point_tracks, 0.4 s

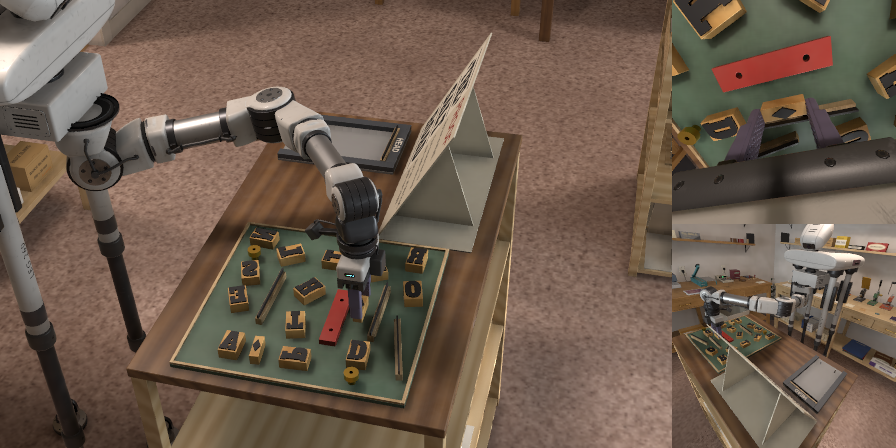R 43 137 1724, 5 80 60, 27 -59 76, 49. Base. Camera 1226, -5 -79 -61
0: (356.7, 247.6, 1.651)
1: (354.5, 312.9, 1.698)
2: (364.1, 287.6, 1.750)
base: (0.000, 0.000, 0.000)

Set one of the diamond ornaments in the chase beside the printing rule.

0: (354.4, 215.3, 1.680)
1: (355.4, 278.9, 1.729)
2: (359.1, 257.7, 1.776)
